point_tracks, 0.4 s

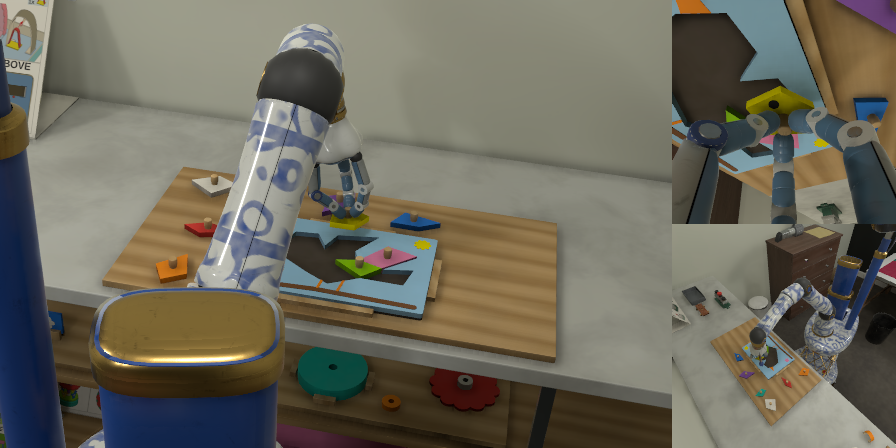R 19 -26 1475, 21 88 42, 90 -34 27, 9, tips 0 -13 146, 12 6 146, -11 6 146. Base. Camera 1643, 6 -84 -53
0: (330.8, 135.3, 1.424)
1: (338.5, 209.6, 1.471)
2: (355.5, 203.3, 1.479)
3: (0.000, -0.013, 0.146)
4: (0.012, 0.006, 0.146)
5: (-0.011, 0.006, 0.146)
base: (0.000, 0.000, 0.000)

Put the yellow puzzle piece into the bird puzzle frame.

0: (299.8, 135.2, 1.423)
1: (305.0, 210.7, 1.465)
2: (317.8, 209.1, 1.464)
3: (0.000, -0.011, 0.145)
4: (0.008, 0.005, 0.144)
5: (-0.008, 0.004, 0.145)
